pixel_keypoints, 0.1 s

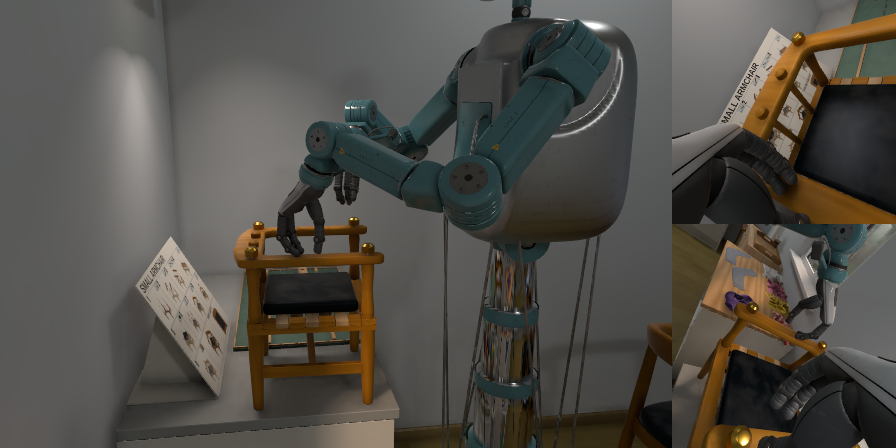R 33 -64 1324, 1 97 23, -43 21 -88, 28, tips 15 26 124, 24 68 125, 6 69 125. L -56 47 1080, 20 97 13, 87 -11 -47, 29, tips 15 -25 124, 24 -69 125, 6 -69 125. Base. Camera 1387, -1 -98 -22

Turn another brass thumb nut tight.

R516397504519469507514475500t500500500i500500500m500500500 L458457503485542499460548503t500500500i503484502m500500501 B500500500
